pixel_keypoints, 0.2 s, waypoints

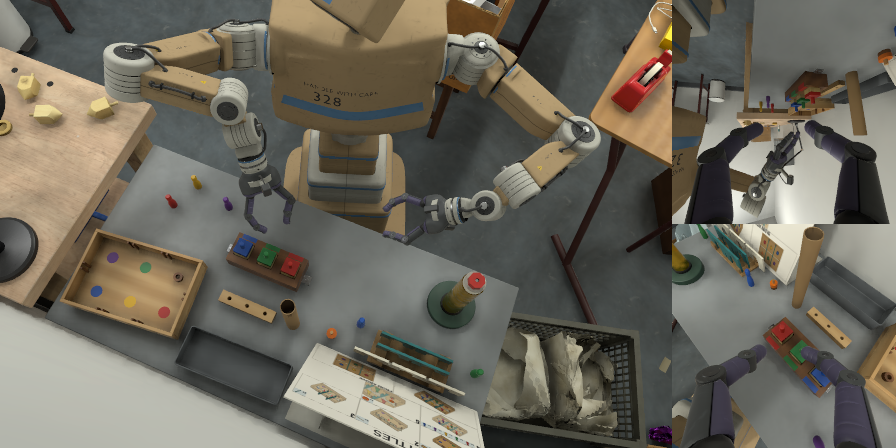R -144 -2 1184, 22 82 52, -92 36 -16, 40, tips 0 -28 146, 0 28 147. L 125 -7 1206, -86 13 48, -6 93 -36, 48, tips 0 32 146, 0 -32 146. Base. Camera 2100, 2 -36 -93

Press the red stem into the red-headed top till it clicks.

R420425499450484500423499499t500500500i500500500 L599483500551516499552473501t500501500i500500500
